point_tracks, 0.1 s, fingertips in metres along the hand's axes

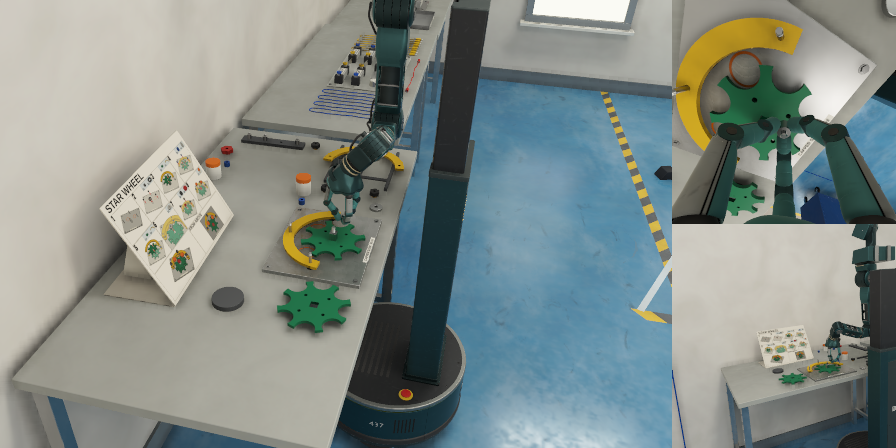R 21 -19 1765, -3 83 56, 96 18 -21, 10, tips 0 -13 152, 11 7 152, -11 6 152. Base. Camera 1053, 2 -83 -56
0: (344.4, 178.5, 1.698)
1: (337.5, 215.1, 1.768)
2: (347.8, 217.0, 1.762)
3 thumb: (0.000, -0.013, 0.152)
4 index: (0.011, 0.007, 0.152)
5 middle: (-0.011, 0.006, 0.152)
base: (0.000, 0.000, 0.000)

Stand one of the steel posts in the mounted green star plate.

0: (347.3, 186.4, 1.707)
1: (342.3, 223.2, 1.775)
2: (349.3, 224.3, 1.771)
3 thumb: (0.000, 0.002, 0.143)
4 index: (-0.009, -0.005, 0.139)
5 middle: (0.009, -0.005, 0.139)
